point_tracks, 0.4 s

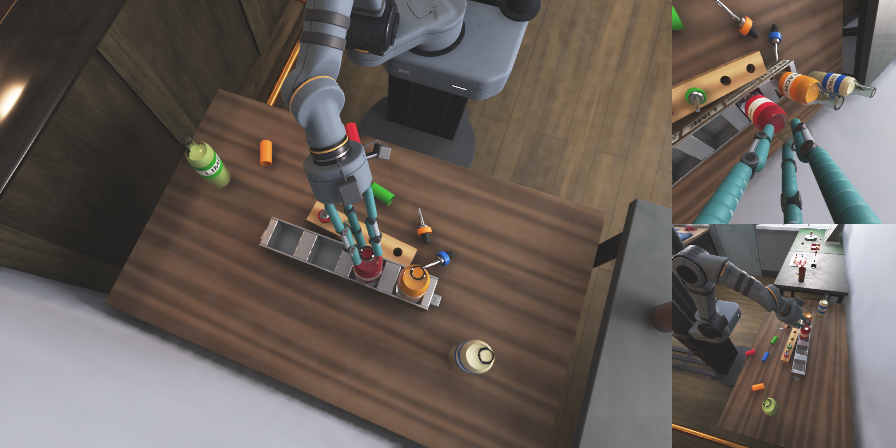R 52 46 816, 29 78 56, 92 -7 -38, 32. Camera 984, -8 -30 -95
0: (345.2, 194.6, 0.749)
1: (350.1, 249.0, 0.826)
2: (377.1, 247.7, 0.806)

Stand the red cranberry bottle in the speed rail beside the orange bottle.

0: (344.8, 194.9, 0.750)
1: (343.5, 249.3, 0.832)
2: (382.9, 247.4, 0.803)
